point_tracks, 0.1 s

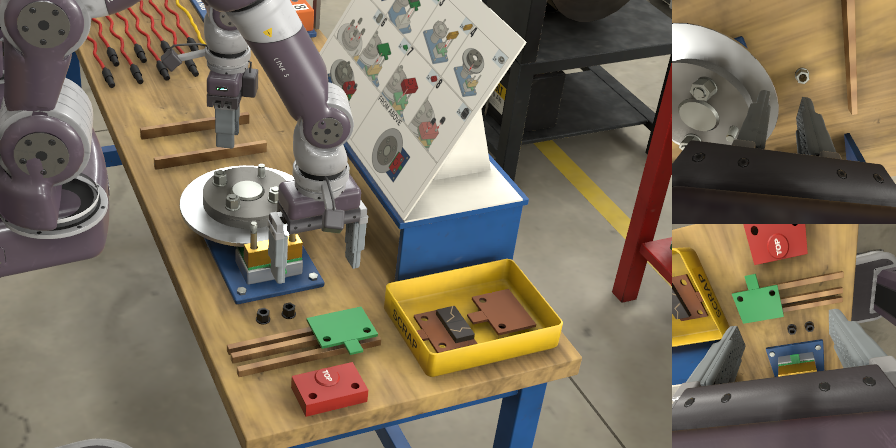R -27 50 1467, -5 80 59, -93 17 -32, 94. L -174 -145 1799, -6 81 58, 10 -58 81, 32. Base. Camera 1070, 6 -81 -59
0: (319.0, 186.2, 1.396)
1: (354.9, 253.6, 1.485)
2: (273.6, 269.7, 1.449)
10: (226.7, 65.9, 1.729)
11: (229.5, 124.4, 1.820)
12: (223.7, 140.8, 1.778)
base: (0.000, 0.000, 0.000)

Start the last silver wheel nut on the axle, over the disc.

0: (319.1, 186.0, 1.396)
1: (354.9, 253.5, 1.486)
2: (273.7, 269.6, 1.449)
10: (225.9, 72.3, 1.761)
11: (223.2, 129.0, 1.852)
12: (228.5, 145.5, 1.812)
